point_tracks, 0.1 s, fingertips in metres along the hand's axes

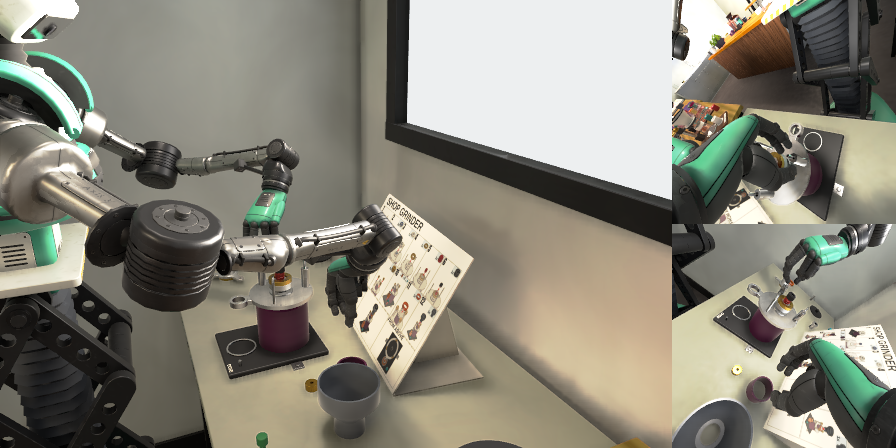R 15 162 939, 3 94 35, -37 -31 88, 30, tips 15 24 124, 24 69 125, 6 69 125, -10 40 66, -22 39 59. L -164 63 1129, 2 94 35, 36 -33 87, 24, tips 15 -27 124, 24 -66 125, 6 -66 125, -10 -41 61, -22 -40 55. Base. Camera 651, -2 -94 -35
0: (341.7, 251.7, 0.897)
1: (348.6, 319.2, 0.917)
2: (338.0, 306.3, 0.960)
3 thumb: (0.015, 0.024, 0.124)
4 index: (0.024, 0.069, 0.125)
5 middle: (0.006, 0.069, 0.125)
6 ring: (-0.010, 0.040, 0.066)
7 little: (-0.022, 0.039, 0.059)
10: (255.5, 199.4, 1.087)
11: (264.4, 248.2, 1.148)
12: (254.6, 255.9, 1.109)
13 thumb: (0.015, -0.027, 0.124)
14 index: (0.024, -0.066, 0.125)
15 middle: (0.006, -0.066, 0.125)
16 ring: (-0.010, -0.041, 0.061)
17 little: (-0.022, -0.040, 0.055)
base: (0.000, 0.000, 0.000)

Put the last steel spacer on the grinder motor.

0: (341.5, 251.5, 0.897)
1: (348.4, 319.0, 0.917)
2: (337.9, 306.3, 0.960)
10: (256.1, 189.9, 1.105)
11: (264.6, 238.1, 1.168)
12: (256.2, 246.3, 1.124)
13 thumb: (0.015, -0.025, 0.124)
14 index: (0.024, -0.069, 0.125)
15 middle: (0.006, -0.069, 0.125)
16 ring: (-0.010, -0.041, 0.063)
17 little: (-0.021, -0.040, 0.057)
